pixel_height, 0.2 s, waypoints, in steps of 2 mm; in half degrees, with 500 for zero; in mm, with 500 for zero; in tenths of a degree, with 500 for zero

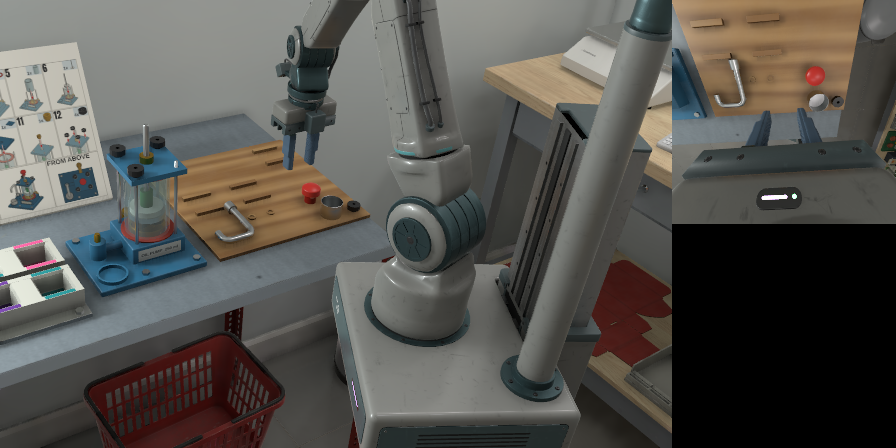R 19 761 1362, -1 100 0, 80 1 59, 37. Base. Camera 1750, 6 55 83, 99 -12 0

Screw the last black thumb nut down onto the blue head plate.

R320167483501471499500 B500500500
